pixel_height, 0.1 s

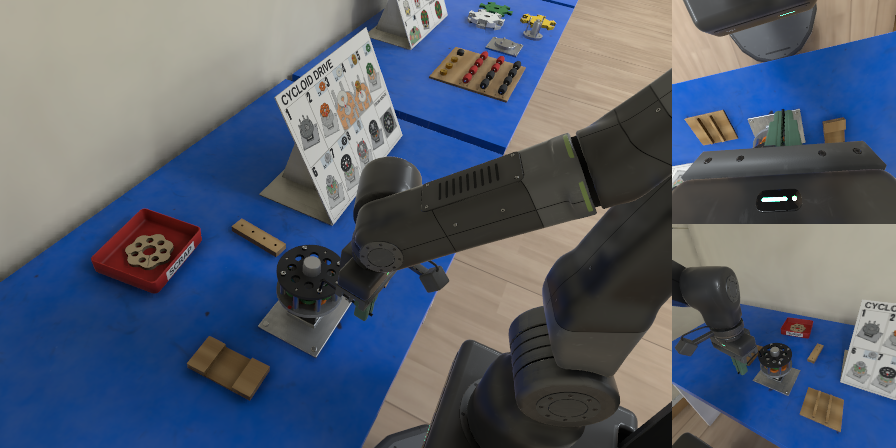R 95 588 433, 0 100 0, -57 0 -82, 3. Base. Camera 736, 6 69 72, 100 -9 0

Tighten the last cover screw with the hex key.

R362306151496500495497 B500500500
